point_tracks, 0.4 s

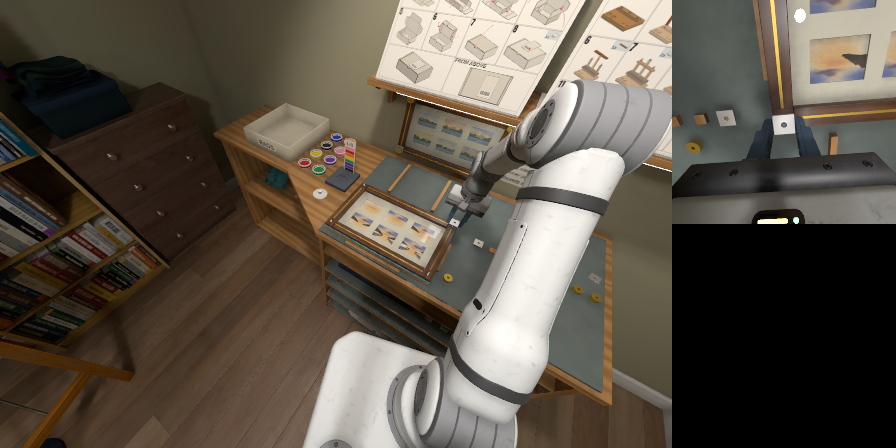R 397 -11 813, 0 62 79, -82 -45 35, 28. Base. Camera 1526, 0 -62 -78
0: (470.5, 193.9, 0.718)
1: (462.1, 222.9, 0.804)
2: (447.8, 216.5, 0.821)
base: (0.000, 0.000, 0.000)

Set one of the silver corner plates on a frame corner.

0: (468.6, 197.3, 0.729)
1: (459.2, 224.9, 0.816)
2: (447.6, 219.7, 0.830)
